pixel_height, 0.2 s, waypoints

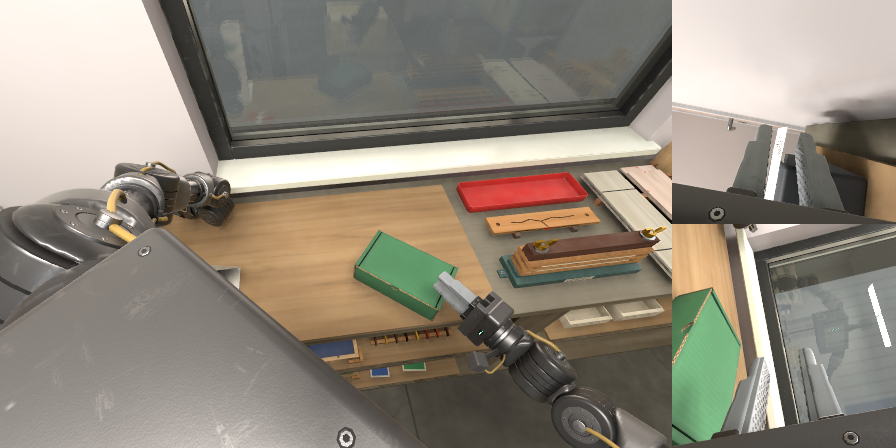R 214 563 294, -62 0 78, 0 -100 0, 26. L -520 651 630, -94 5 34, 4 100 -2, 22. Base. Head 38 52. Camera 743, 0 78 62, 100 0 0

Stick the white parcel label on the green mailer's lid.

R442282181 L150190090500500500500 B500500500
